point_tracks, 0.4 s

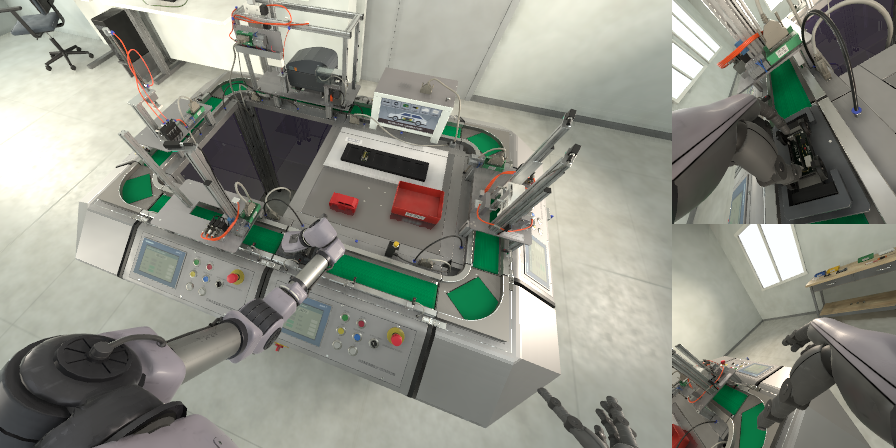R 471 344 478, 15 -47 87, 99 12 -10, 96, tips 15 -12 123, 26 105 124, 5 106 125, -16 106 122, -40 102 103. L -150 89 935, -2 49 87, 98 17 -7, 31, tips 15 -15 125, 23 -78 125, 5 -44 74, -11 -40 67, -27 -37 60. Base. Head 36 60. Camera 885, 0 -50 -87
0: (632.3, 485.8, 0.374)
1: (544.6, 393.7, 0.484)
2: (609.4, 405.2, 0.472)
3: (0.015, -0.012, 0.123)
4: (0.026, 0.105, 0.124)
5: (0.005, 0.106, 0.125)
6: (-0.016, 0.106, 0.122)
7: (-0.040, 0.102, 0.103)
10: (291.5, 232.0, 0.831)
11: (302.2, 247.6, 0.934)
12: (289.2, 245.2, 0.937)
13: (0.015, -0.015, 0.125)
14: (0.023, -0.078, 0.125)
15: (0.005, -0.044, 0.074)
16: (-0.011, -0.040, 0.067)
17: (-0.027, -0.037, 0.060)
base: (0.000, 0.000, 0.000)
head: (0.625, 1.046)

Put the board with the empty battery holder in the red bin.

0: (632.3, 485.8, 0.374)
1: (544.7, 393.6, 0.484)
2: (609.4, 405.2, 0.472)
10: (291.9, 233.3, 0.839)
11: (302.4, 248.6, 0.942)
12: (289.6, 246.2, 0.945)
14: (0.023, -0.078, 0.126)
17: (-0.027, -0.037, 0.059)
